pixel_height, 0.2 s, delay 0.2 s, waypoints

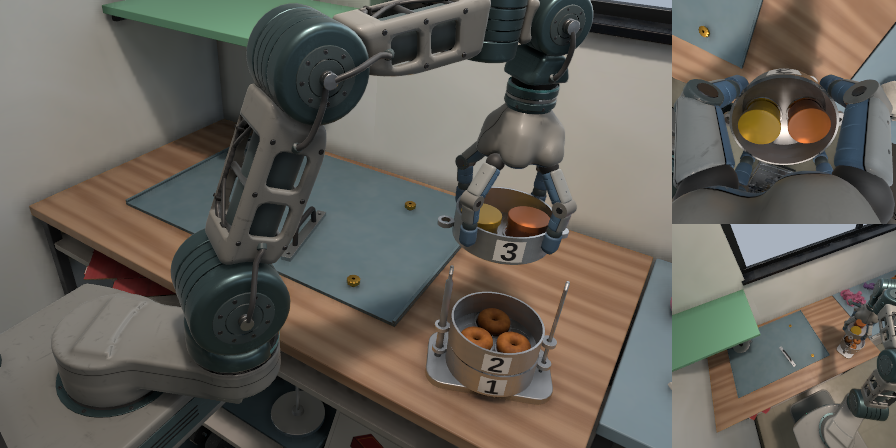R 237 411 652, -1 100 -1, 61 0 -79, 125, tips 0 -71 158, 72 0 158, 0 72 158, -72 0 158. Base. Camera 667, 1 55 84, 100 -2 0

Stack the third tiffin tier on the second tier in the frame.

R516239244501508499485t500520500i469500499m500468499r532500499 B500500500
